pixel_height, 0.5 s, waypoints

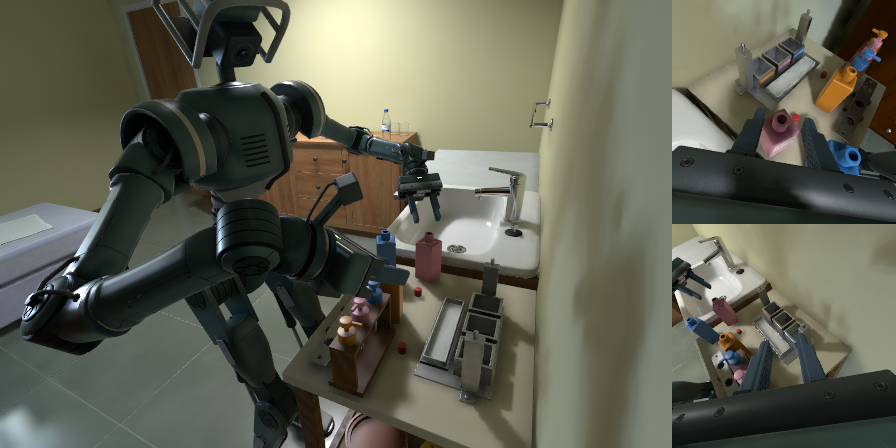R 52 260 405, 72 53 45, 53 0 -85, 30. L 203 378 826, 5 58 -81, -100 1 -5, 44. Base. Camera 546, -3 42 91, 100 8 0

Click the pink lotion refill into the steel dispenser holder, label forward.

R389269286500500500500 L428234127500501500500 B500500500
